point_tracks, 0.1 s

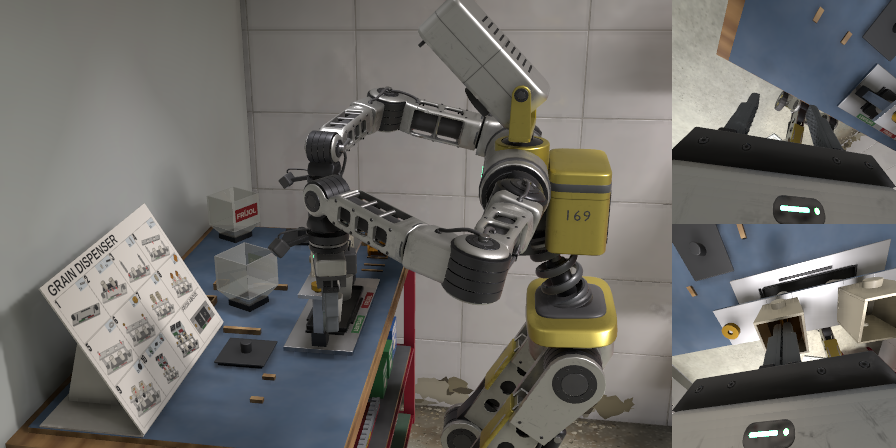R -18 47 1756, 3 94 35, 19 -34 92, 1. L -10 151 1461, 2 94 35, -9 -35 93, 66. Base. Camera 1628, -3 -94 -35
0: (324.2, 189.5, 1.714)
1: (324.9, 248.0, 1.746)
2: (327.0, 244.2, 1.766)
10: (327.4, 246.9, 1.420)
11: (327.0, 302.1, 1.502)
12: (331.3, 324.8, 1.421)
base: (0.000, 0.000, 0.000)

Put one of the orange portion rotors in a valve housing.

0: (324.1, 191.4, 1.716)
1: (324.8, 249.8, 1.748)
2: (326.9, 246.0, 1.767)
10: (327.6, 246.9, 1.420)
11: (327.2, 302.2, 1.502)
12: (331.4, 324.9, 1.421)
